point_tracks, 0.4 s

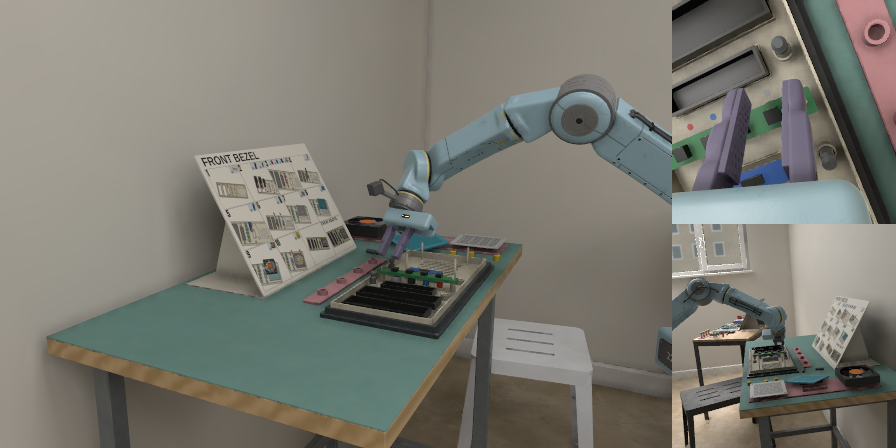R 98 51 1082, -44 84 -32, -75 -15 64, 23. Base. Camera 352, 0 -98 -21
0: (408.6, 198.7, 1.120)
1: (393.6, 250.9, 1.068)
2: (375.8, 247.0, 1.096)
base: (0.000, 0.000, 0.000)

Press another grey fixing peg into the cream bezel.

0: (403.5, 186.5, 1.154)
1: (410.5, 242.6, 1.119)
2: (387.4, 241.1, 1.129)
